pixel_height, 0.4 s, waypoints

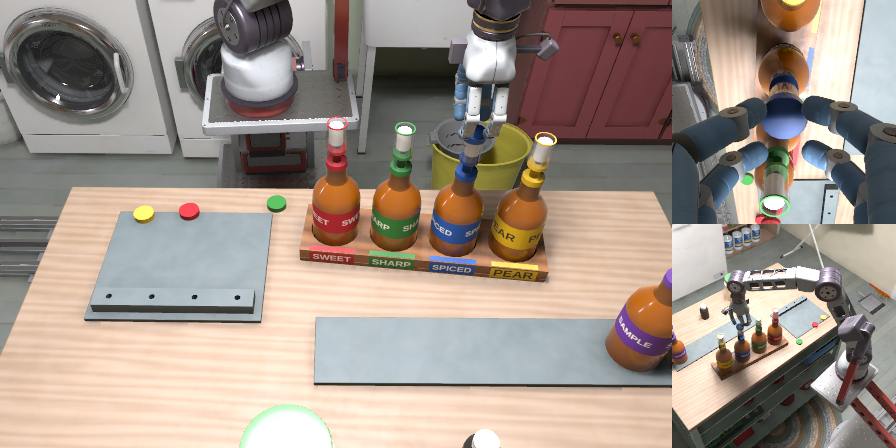R 213 567 744, 1 100 0, 1 0 -100, 24, tips 18 -19 147, 18 21 146, -18 21 146, -18 -21 146. Base. Camera 862, 1 73 68, 100 -1 0

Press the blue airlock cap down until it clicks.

R468120295500500500488t500508500i500494500m500492500r500507501 B500500500
